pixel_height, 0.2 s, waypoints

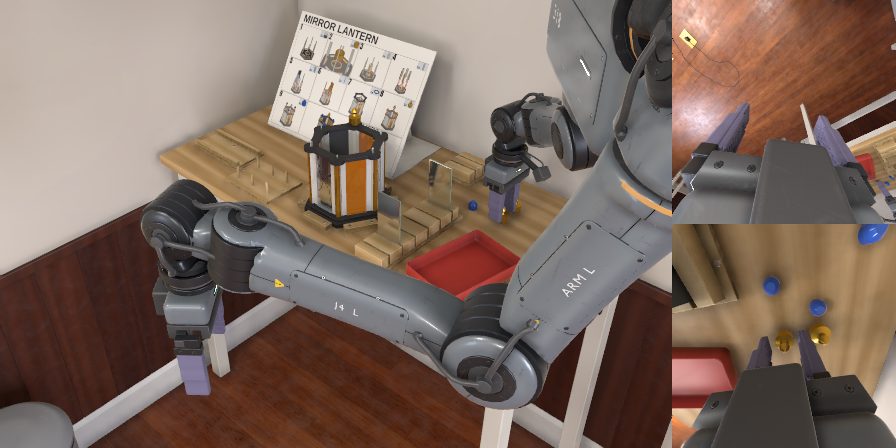R 325 889 1272, 0 100 0, 71 0 71, 40. L -182 671 659, 0 100 0, 5 0 100, 94. Base. Camera 917, -2 58 81, 100 3 0

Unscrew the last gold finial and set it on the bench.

R500193066500531500500 L205353247 B500500500
